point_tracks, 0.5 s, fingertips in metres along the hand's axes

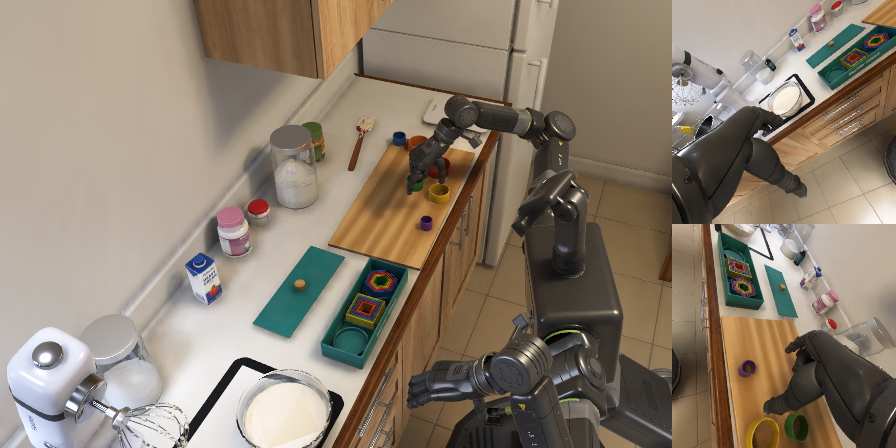R 244 -106 1833, 5 74 68, -91 31 -27, 58, tips 15 -3 125, 15 97 126, 6 44 74, -10 40 66, -21 39 59. L 199 311 1178, 6 72 69, 90 26 -35, 96, tips 15 12 123, 21 -106 124, 4 -106 125, -13 -107 122, -28 -104 102. Base. Camera 1331, -6 -72 -69
0: (426.7, 148.5, 1.752)
1: (437.3, 180.0, 1.844)
2: (412.1, 188.5, 1.822)
3 thumb: (0.015, -0.003, 0.125)
4 index: (0.015, 0.097, 0.126)
5 middle: (0.006, 0.044, 0.074)
6 ring: (-0.010, 0.040, 0.066)
7 little: (-0.021, 0.039, 0.059)
10: (453.0, 360.9, 1.095)
11: (481.3, 412.7, 1.157)
12: (417.7, 389.6, 1.198)
13 thumb: (0.015, 0.012, 0.123)
14 index: (0.021, -0.106, 0.124)
15 middle: (0.004, -0.106, 0.125)
16 ring: (-0.013, -0.107, 0.122)
17 little: (-0.028, -0.104, 0.102)
base: (0.000, 0.000, 0.000)

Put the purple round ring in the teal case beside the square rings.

0: (427.5, 155.7, 1.743)
1: (437.2, 185.8, 1.838)
2: (414.7, 197.1, 1.809)
3 thumb: (0.015, -0.002, 0.125)
7 little: (-0.022, 0.039, 0.059)
10: (453.0, 360.8, 1.096)
11: (481.4, 412.7, 1.157)
12: (417.7, 389.5, 1.198)
